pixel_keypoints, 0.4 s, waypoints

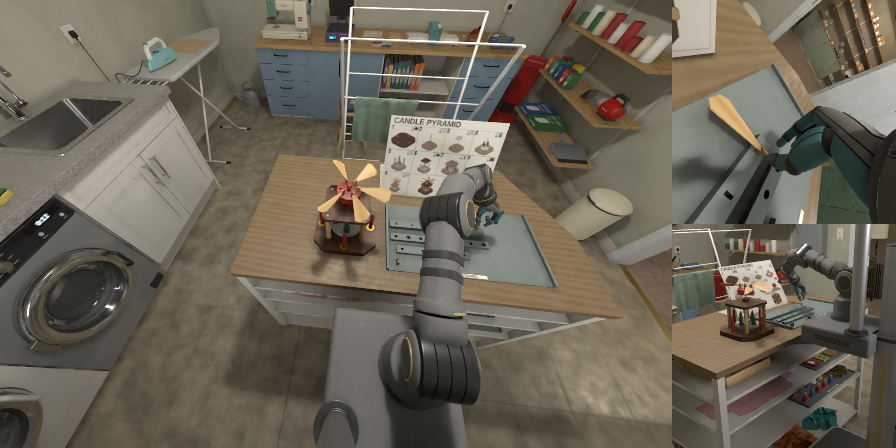R 517 0 789, -3 74 68, 99 10 -7, 5, tips 13 26 104, 13 52 105, 5 37 62. Base. Camera 709, 0 -58 -81

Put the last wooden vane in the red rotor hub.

R657465528636503527646505526t500499500i500500500m500500500 B500500500
